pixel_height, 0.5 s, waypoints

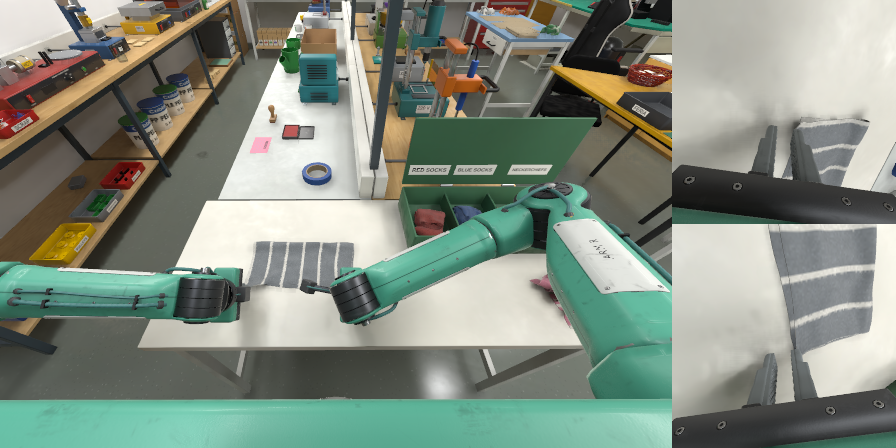R 33 604 297, 0 88 47, 1 -47 88, 17. L -236 605 298, 0 88 47, -1 -47 88, 16. Base. Head 0 49. Camera 633, 0 75 66, 100 0 0

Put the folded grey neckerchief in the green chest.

R349287067486500500505 L236287066486500500506 B500500500
